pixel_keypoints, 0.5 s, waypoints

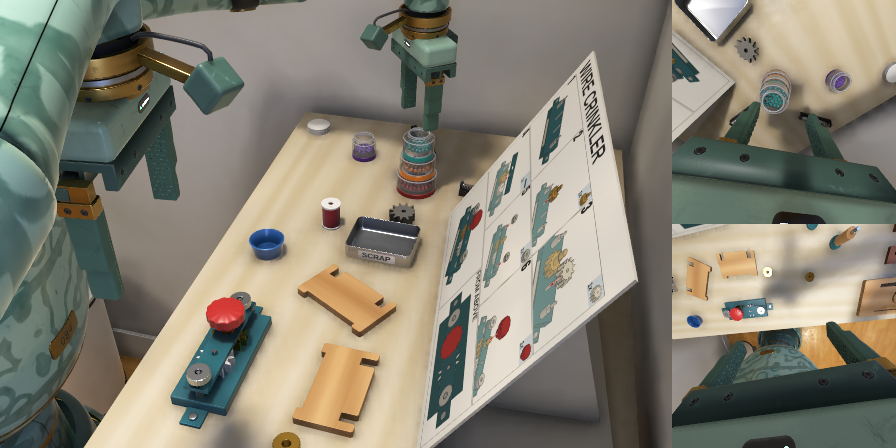R -149 4 544, 2 80 60, -15 59 -79, 110. L 121 -164 1049, 2 80 61, -35 -56 75, 63. Base. Camera 622, -2 -80 -60

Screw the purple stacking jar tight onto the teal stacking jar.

R270289501 L549196566521307535574309589 B500500500
